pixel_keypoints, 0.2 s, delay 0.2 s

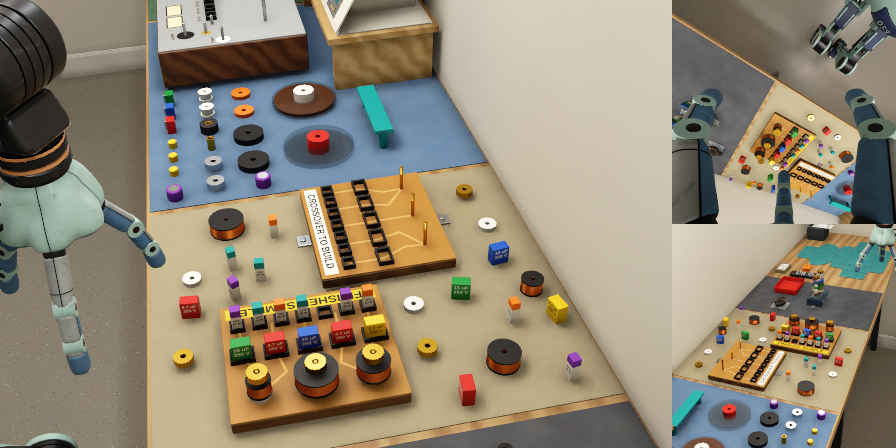R -242 69 767, 5 78 63, -21 -61 77, 142, tips 0 -82 147, 71 41 147, -71 41 147. Base. Camera 809, -5 -78 -63

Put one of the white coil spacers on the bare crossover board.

B510500500
